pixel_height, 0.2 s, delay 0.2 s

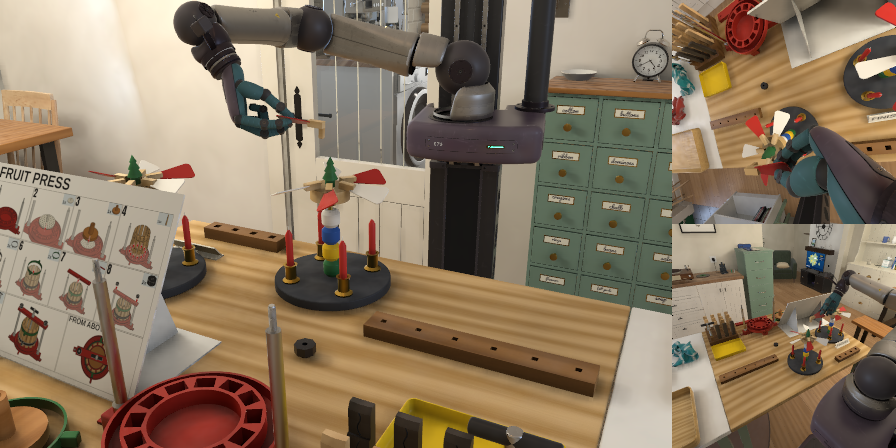R -95 224 1094, 94 33 -7, -33 87 -37, 0, tips 15 42 124, 24 54 125, 6 54 125, -10 42 56, -22 41 51. Base. Camera 537, -1 36 93, 100 3 0

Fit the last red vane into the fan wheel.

R280155240494501491500t501513495i498494497m499495497r499500501l501499501 B500500500
